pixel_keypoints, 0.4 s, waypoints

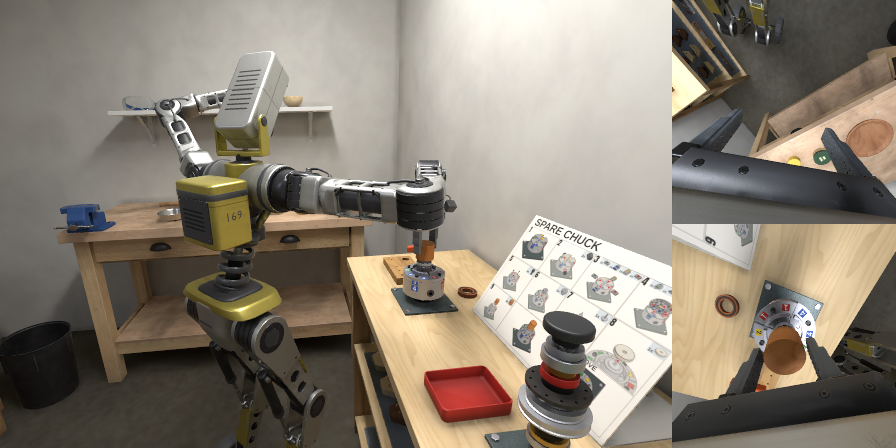R 249 63 971, 3 96 27, -76 20 -61, 60. L -317 -291 1359, 3 96 28, -78 -16 60, 110. Base. Camera 509, -3 -96 -28

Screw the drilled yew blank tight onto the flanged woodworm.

R589470499583525514592540485 L416340500 B500500500
